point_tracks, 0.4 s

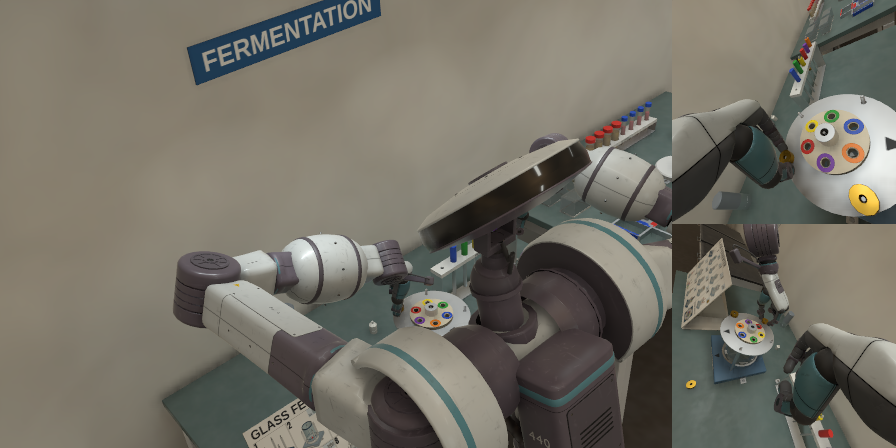R 412 32 1761, 12 82 55, -99 6 13, 6, tips 24 39 133, 26 77 135, 8 54 93. L 157 202 1772, 1 81 58, -20 57 -79, 9, tips 22 -37 153, 23 -78 154, 8 -55 79. Base. Camera 1378, -12 -82 -55
0: (499.6, 195.4, 1.695)
1: (504.4, 235.6, 1.759)
2: (493.9, 236.1, 1.763)
3: (0.024, 0.039, 0.133)
4: (0.026, 0.077, 0.135)
5: (0.008, 0.054, 0.093)
10: (399.3, 266.1, 1.702)
11: (396.3, 306.8, 1.760)
12: (397.9, 299.1, 1.784)
13: (0.022, -0.037, 0.153)
14: (0.023, -0.078, 0.154)
15: (0.008, -0.055, 0.079)
base: (0.000, 0.000, 0.000)

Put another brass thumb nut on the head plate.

0: (499.6, 195.4, 1.695)
1: (504.3, 235.6, 1.760)
2: (493.8, 236.1, 1.763)
4: (0.026, 0.077, 0.136)
5: (0.008, 0.055, 0.092)
10: (399.3, 266.1, 1.702)
11: (396.0, 308.1, 1.757)
12: (398.1, 298.0, 1.788)
13: (0.021, -0.031, 0.153)
14: (0.022, -0.084, 0.155)
